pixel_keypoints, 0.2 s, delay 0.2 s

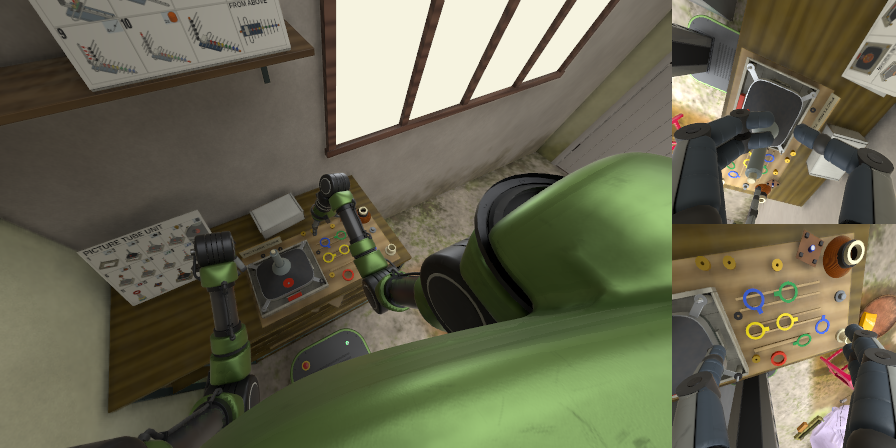R -18 5 900, 22 43 87, 90 -43 -2, 126, tips 0 -76 145, 12 73 147, -12 74 147. L -327 130 730, 0 52 85, -71 -60 37, 19, tips 0 18 130, 12 -18 131, -12 -17 130. Base. Camera 1788, 0 -52 -85

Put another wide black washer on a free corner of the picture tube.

R487491554t500500500i500500500m500499500 L391545567401559560409573556t500500500i500500500m500500500 B500500500
